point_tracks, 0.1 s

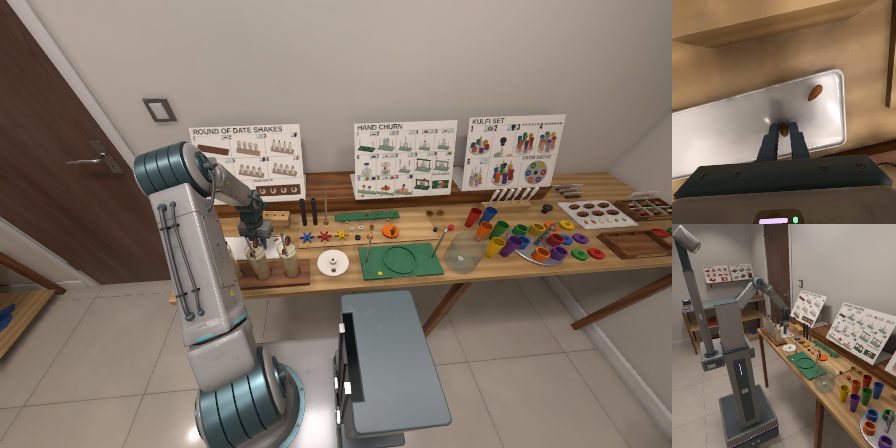R -291 89 907, 0 74 67, 99 9 -9, 16. Base. Head -95 47. Camera 736, 0 -69 -73
0: (253.1, 222.9, 0.826)
1: (255.9, 245.3, 0.908)
2: (264.7, 246.1, 0.905)
base: (0.000, 0.000, 0.000)
head: (-1.654, 0.812)

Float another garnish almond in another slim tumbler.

0: (253.0, 222.9, 0.825)
1: (256.0, 245.2, 0.907)
2: (264.5, 246.1, 0.904)
head: (-1.651, 0.812)
